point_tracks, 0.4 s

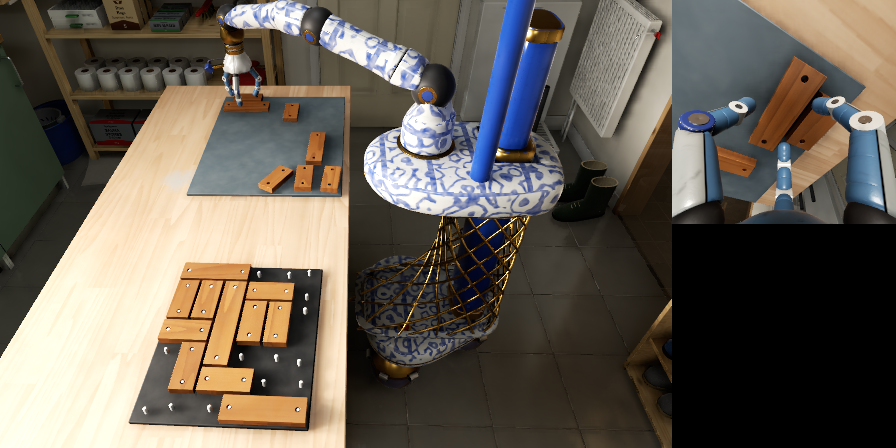R -310 -426 1582, 2 73 68, 4 -68 73, 72, tips 0 -44 147, 38 22 147, -37 22 147. Base. Camera 822, -1 -73 -68
0: (235.5, 59.4, 1.500)
1: (238.7, 101.2, 1.549)
2: (243.8, 87.7, 1.616)
3: (0.000, -0.044, 0.147)
4: (0.038, 0.022, 0.147)
5: (-0.037, 0.022, 0.147)
base: (0.000, 0.000, 0.000)

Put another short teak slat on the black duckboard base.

0: (235.4, 59.4, 1.499)
1: (238.6, 101.3, 1.548)
2: (243.8, 87.7, 1.615)
5: (-0.038, 0.022, 0.147)
base: (0.001, -0.057, -0.001)
